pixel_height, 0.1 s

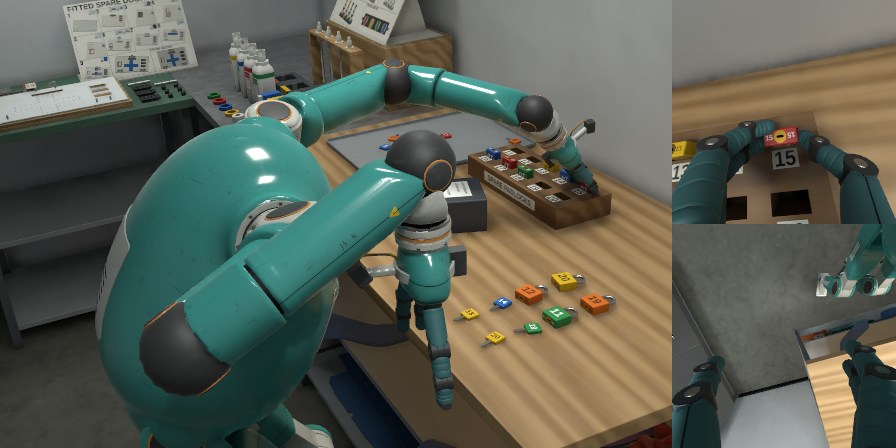R 60 565 781, 0 100 0, -15 0 99, 126, tips 0 -75 146, 12 74 147, -12 74 147. L 477 748 1616, 56 79 27, 23 17 -96, 28, tips 0 23 145, 12 -18 145, -12 -27 147. Base. Camera 818, -3 45 89, 100 8 0

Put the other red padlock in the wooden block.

R426354254 L587181070500500500501t500501500i500500500m500499500 B500500500
